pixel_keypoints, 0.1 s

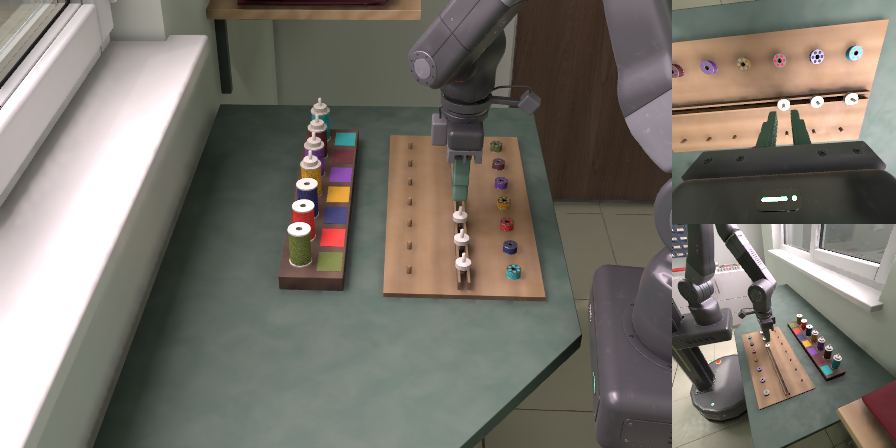R 181 -53 1363, 2 82 57, -7 57 -82, 19. Camera 813, -2 -82 -57

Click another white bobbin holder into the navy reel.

R628345504624443503624464504
